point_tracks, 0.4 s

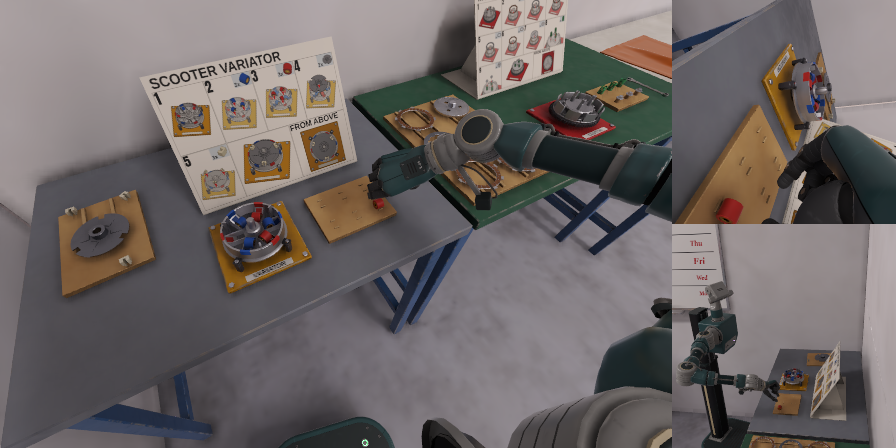R 98 -72 644, -27 10 96, -89 35 -28, 17, tips 15 24 125, 15 70 126, 6 44 74, -10 40 66, -22 39 59. Base. Camera 555, 0 -61 -80
0: (408.7, 175.8, 0.529)
1: (387.9, 187.1, 0.649)
2: (373.2, 192.5, 0.639)
3: (0.015, 0.024, 0.125)
4: (0.015, 0.070, 0.126)
5: (0.006, 0.044, 0.074)
6: (-0.010, 0.040, 0.066)
7: (-0.022, 0.039, 0.059)
base: (0.000, 0.000, 0.000)

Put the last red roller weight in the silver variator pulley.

0: (413.8, 185.5, 0.548)
1: (392.0, 193.1, 0.669)
2: (377.9, 199.1, 0.658)
4: (0.014, 0.069, 0.126)
5: (0.006, 0.043, 0.074)
7: (-0.021, 0.039, 0.059)
